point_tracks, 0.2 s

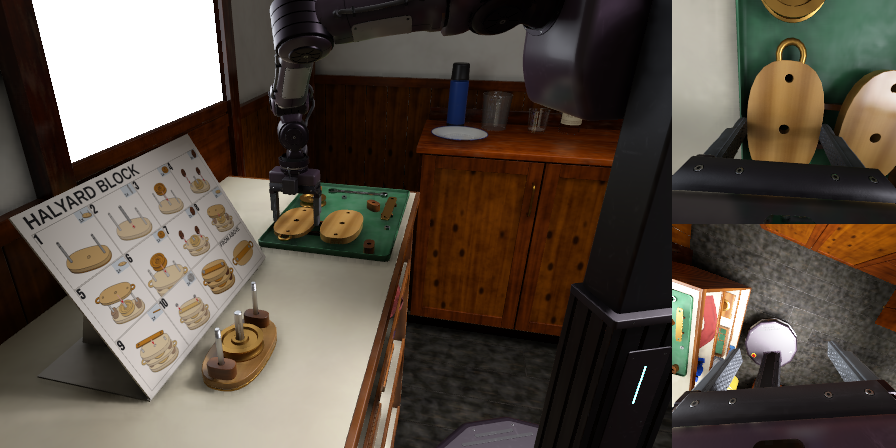R 559 -422 1202, 0 91 42, 98 -8 16, 110. L -95 -15 1167, 0 90 43, 97 10 -22, 91. Base. Camera 1371, 0 -91 -42
0: (569.9, -0.1, 1.151)
1: (536.1, 53.7, 1.192)
2: (583.7, 52.6, 1.213)
10: (293.5, 169.5, 1.116)
11: (317.5, 219.2, 1.155)
12: (273.8, 214.6, 1.180)
base: (0.000, 0.000, 0.000)

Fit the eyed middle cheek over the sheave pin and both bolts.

0: (570.0, -0.1, 1.151)
1: (536.2, 53.7, 1.192)
2: (583.8, 52.6, 1.212)
10: (293.1, 163.8, 1.110)
11: (315.3, 213.7, 1.151)
12: (275.2, 209.6, 1.173)
